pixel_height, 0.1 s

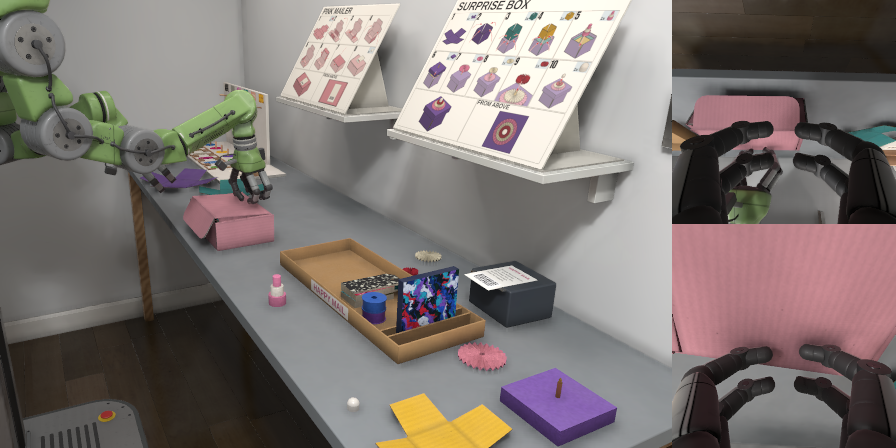R -221 453 1497, 6 99 11, -66 -4 75, 26, tips 18 -18 130, 18 23 134, -18 18 130, -18 -18 131. L -434 402 1459, 52 81 27, -46 0 89, 20, tips 19 18 130, 18 -18 131, -18 -18 130, -18 18 131. Base. Camera 533, 0 33 95, 100 -1 0

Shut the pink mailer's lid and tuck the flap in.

R258194091514490512507t500500500i500507502m500501500r500500500 L170180147500500500501t500501500i500500500m500500500r500500500 B500500500
